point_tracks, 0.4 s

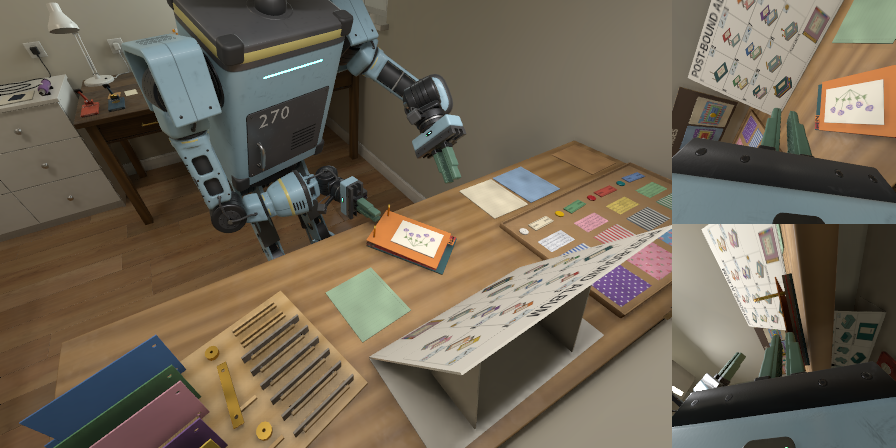R 105 -24 852, 63 52 -58, 3 72 69, 7. L 259 -108 707, 26 94 -22, -49 32 81, 10. Base. Camera 600, -3 -73 -69
0: (345.3, 193.3, 0.921)
1: (374.2, 210.3, 0.842)
2: (373.7, 217.7, 0.861)
10: (433.2, 128.1, 0.733)
11: (445.3, 177.9, 0.720)
12: (456.0, 171.9, 0.695)
base: (0.000, 0.000, 0.000)

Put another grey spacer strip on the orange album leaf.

0: (323.8, 197.1, 0.840)
1: (359.7, 220.0, 0.791)
2: (357.7, 226.5, 0.814)
10: (433.0, 128.0, 0.734)
11: (445.1, 177.8, 0.720)
12: (455.7, 171.8, 0.695)
